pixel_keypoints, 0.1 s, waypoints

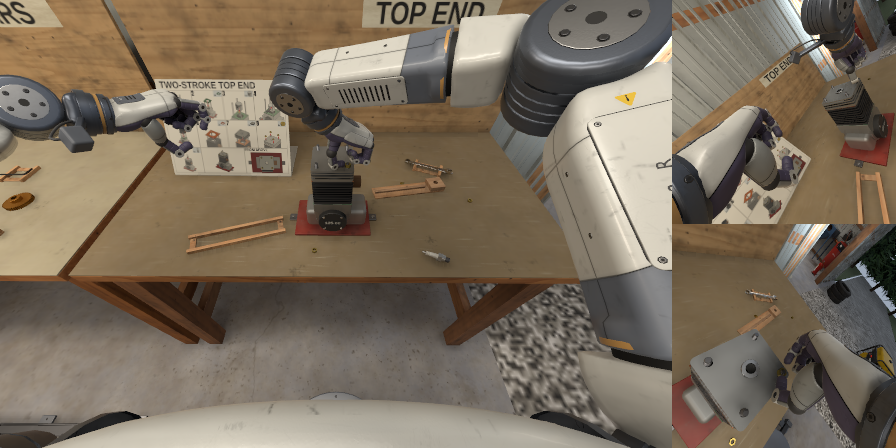R 31 -131 557, 0 64 77, 92 -31 25, 10, tips 17 29 106, 18 65 107, 6 44 74, -10 41 65, -21 38 59. L -280 -175 500, 36 28 89, -61 79 0, 20, tips 17 -22 106, 17 -71 108, 6 -43 74, -10 -40 66, -21 -39 59. Base. Head 0 50. Camera 566, 0 -64 -77

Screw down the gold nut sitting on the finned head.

R515336502509420490515406514t500500500i500500500m500500500r500499500l500500501 L300307497357385498370359498t501501500i499499500m500500500r500500500l500500500 B500501500 E495499
